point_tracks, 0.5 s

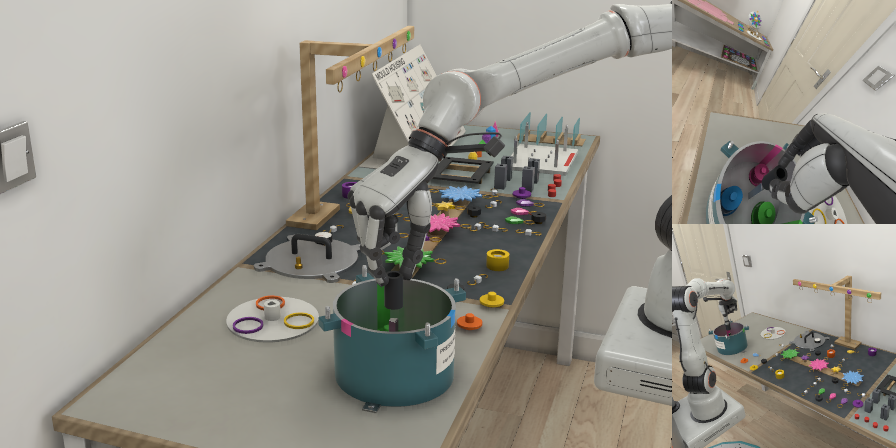R 90 75 1420, 1 95 32, -84 18 -50, 11, tips 22 43 176, 22 88 178, 10 64 89, -15 61 79, -31 59 72. Base. Camera 790, -3 -93 -37
0: (392.8, 197.4, 1.382)
1: (400.3, 268.4, 1.428)
2: (384.2, 272.5, 1.412)
3: (0.022, 0.043, 0.176)
4: (0.022, 0.088, 0.178)
5: (0.010, 0.064, 0.089)
6: (-0.015, 0.061, 0.079)
7: (-0.031, 0.059, 0.072)
base: (0.000, 0.000, 0.000)

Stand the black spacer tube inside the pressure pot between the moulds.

0: (392.2, 206.5, 1.390)
1: (396.4, 277.9, 1.432)
2: (386.1, 280.5, 1.422)
3: (0.023, 0.054, 0.174)
4: (0.023, 0.078, 0.175)
6: (-0.015, 0.062, 0.079)
7: (-0.030, 0.058, 0.073)
